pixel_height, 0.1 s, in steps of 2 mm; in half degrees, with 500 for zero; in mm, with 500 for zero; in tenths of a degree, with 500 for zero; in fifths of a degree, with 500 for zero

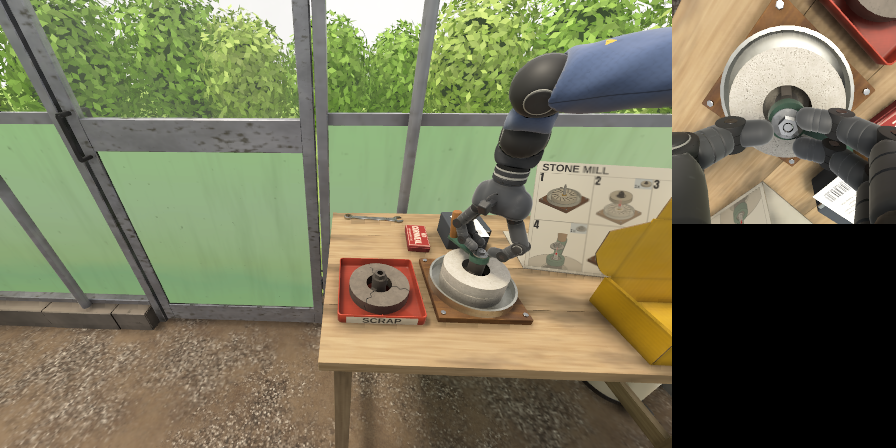R 342 400 505, 0 100 0, -57 1 82, 18, tips 0 -21 159, 15 20 160, -15 19 160. Base. Head 7 32. Camera 1331, 0 54 84, 100 0 0

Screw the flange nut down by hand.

R483250465500455500501t500500500i500501500m500500500 B500500500
